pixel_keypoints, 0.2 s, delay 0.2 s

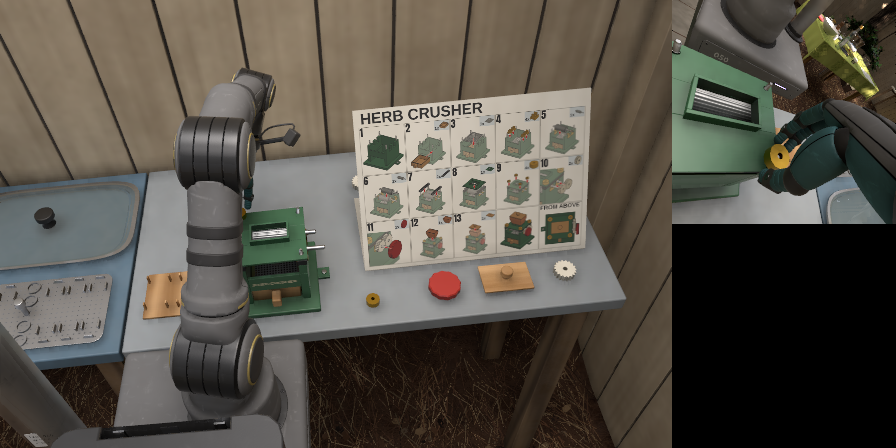R -169 -21 1119, 6 66 75, -51 66 -55, 30, tips 13 18 104, 18 60 105, 4 61 105. Base. Camera 956, -5 -66 -75

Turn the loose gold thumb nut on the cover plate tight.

R392408501411472498398493504t500505500i500495500m500495500 B500500500
